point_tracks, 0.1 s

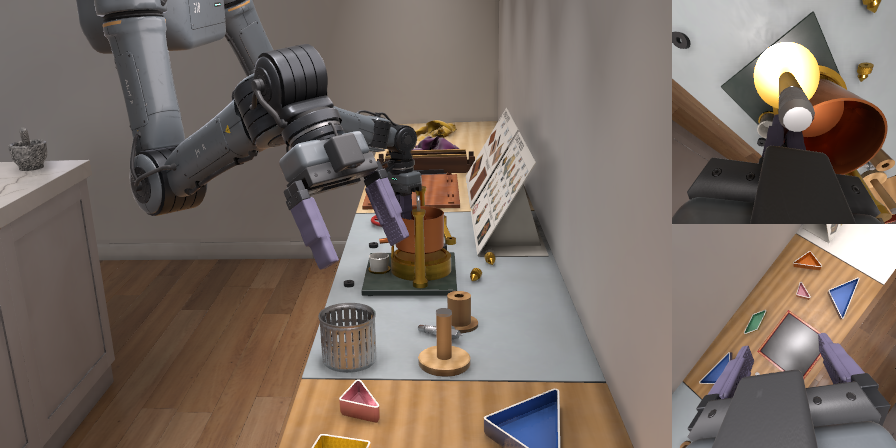R 29 21 855, 39 91 -15, -77 23 -59, 94. L 178 -17 2013, 7 96 26, 61 16 -77, 8. Base. Camera 758, -5 -95 -30
0: (319.3, 145.9, 0.873)
1: (398.0, 230.1, 0.888)
2: (320.8, 255.5, 0.821)
10: (400.5, 171.4, 1.982)
11: (406.6, 217.1, 2.002)
12: (399.3, 215.5, 2.024)
base: (0.000, 0.000, 0.000)

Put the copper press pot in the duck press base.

0: (319.2, 146.0, 0.873)
1: (397.9, 230.2, 0.888)
2: (320.7, 255.6, 0.821)
10: (401.2, 171.7, 1.983)
11: (406.6, 217.2, 2.005)
12: (401.4, 216.1, 2.021)
